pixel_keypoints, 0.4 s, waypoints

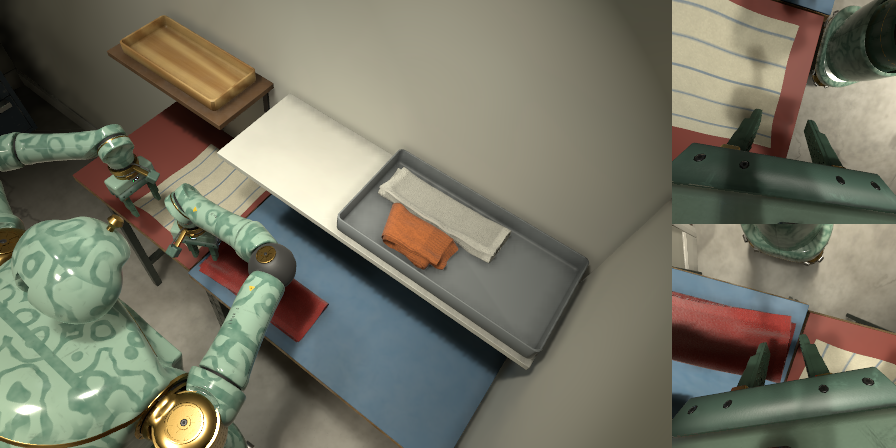R -337 77 1268, -1 58 81, -98 -15 10, 42. L -498 -53 1285, 6 62 78, -61 64 -46, 60. Base. Camera 1960, 5 -54 -84

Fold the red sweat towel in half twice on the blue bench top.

R357510497386545499369528512 L292420500 B500500500
